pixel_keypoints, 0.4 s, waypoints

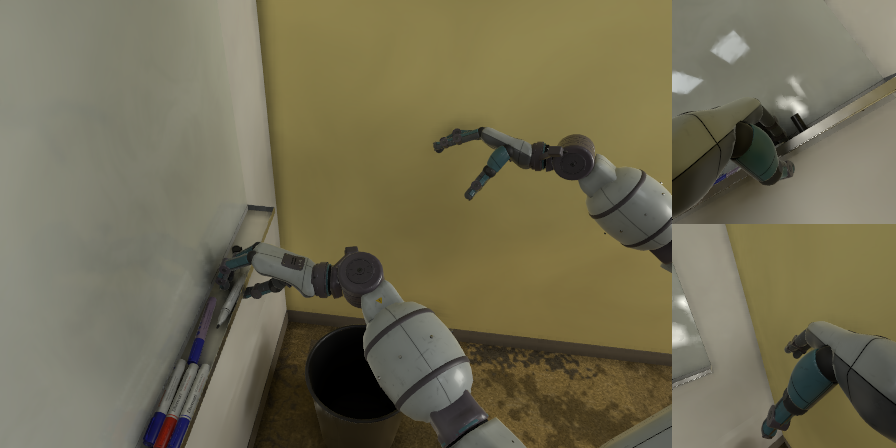R 280 -129 1158, -81 52 28, -40 -83 39, 119, tips 21 -14 152, 30 130 154, 6 130 155. L -189 119 971, -73 46 51, 68 62 40, 26, tips 22 -35 153, 30 -81 155, 6 -83 155. Camera 1427, 0 -76 -64

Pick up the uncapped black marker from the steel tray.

R664373500i500500500 L451554503415599499404587506t500496499i500503499m500503499
